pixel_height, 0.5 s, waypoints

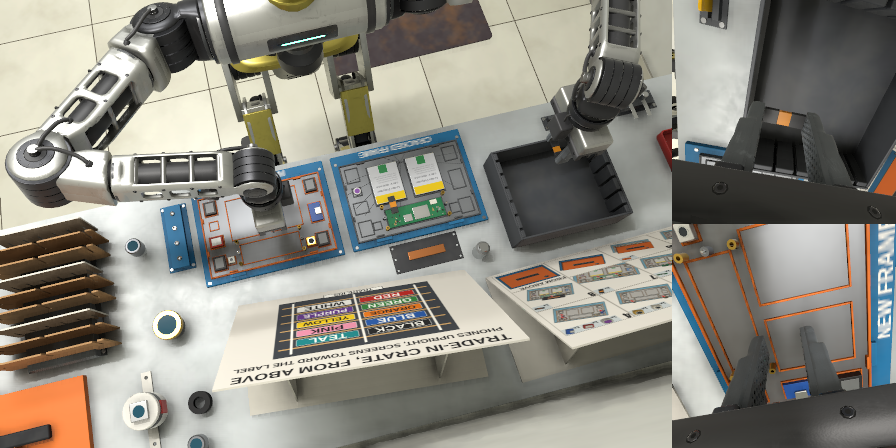R -136 948 305, 0 100 0, -24 0 97, 28. L 373 890 410, 0 100 0, 24 0 -97, 33. Base. Camera 989, -2 96 29, 100 2 0

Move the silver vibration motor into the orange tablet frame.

R345189039500500500495 L558146099500500500496 B500500500
